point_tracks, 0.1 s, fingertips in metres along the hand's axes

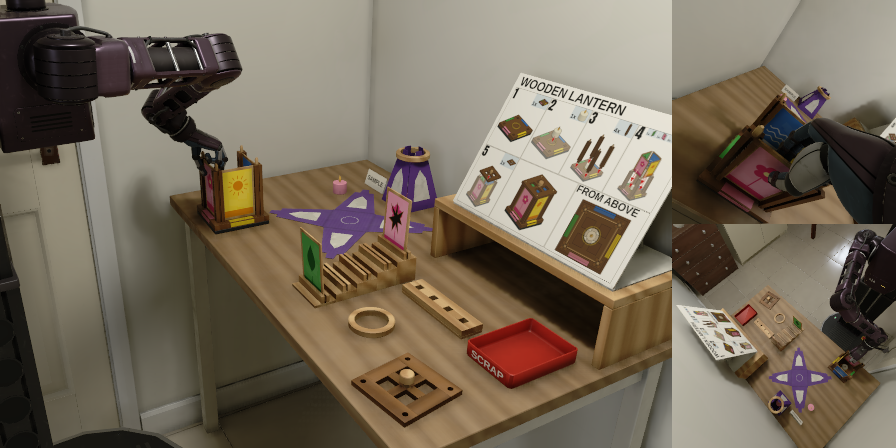R -301 -129 1619, 3 88 47, 90 -23 37, 15, tips 13 26 105, 20 54 106, 6 53 105, -8 33 53, -18 32 48. Base. Camera 1512, 1 -91 -42
0: (202.9, 121.5, 1.563)
1: (202.0, 170.7, 1.613)
2: (216.2, 167.8, 1.626)
3 thumb: (0.013, 0.026, 0.105)
4 index: (0.020, 0.054, 0.106)
5 middle: (0.006, 0.053, 0.105)
6 ring: (-0.008, 0.033, 0.053)
7 little: (-0.018, 0.032, 0.048)
base: (0.000, 0.000, 0.000)

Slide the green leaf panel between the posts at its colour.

0: (202.8, 121.3, 1.563)
1: (202.1, 170.6, 1.613)
2: (216.1, 167.7, 1.626)
4 index: (0.020, 0.053, 0.106)
5 middle: (0.006, 0.054, 0.105)
6 ring: (-0.008, 0.033, 0.055)
7 little: (-0.018, 0.033, 0.049)
